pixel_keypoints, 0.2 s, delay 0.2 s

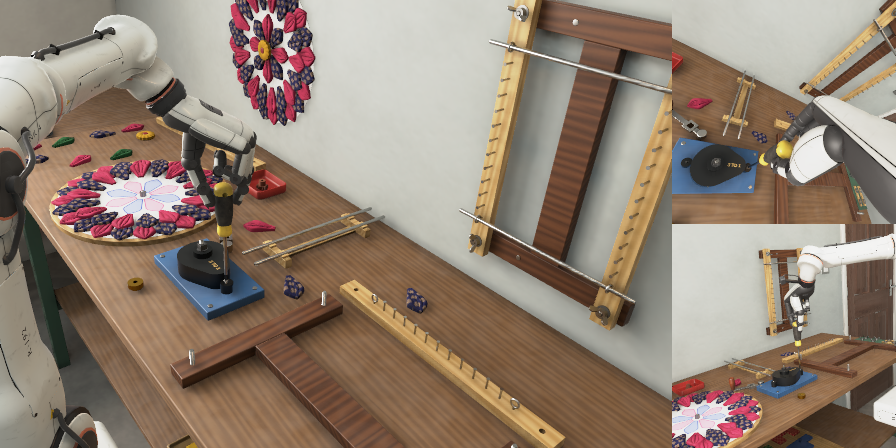R -195 -49 1051, -3 88 47, 95 -12 28, 12, tips 22 42 176, 22 88 178, 9 64 89, -14 61 79, -31 59 73. Base. Camera 1524, 5 -86 -50

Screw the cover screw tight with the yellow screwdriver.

R387361504383457508392461493t505537486i506465486m500499501r499500500l501500501 B500500500
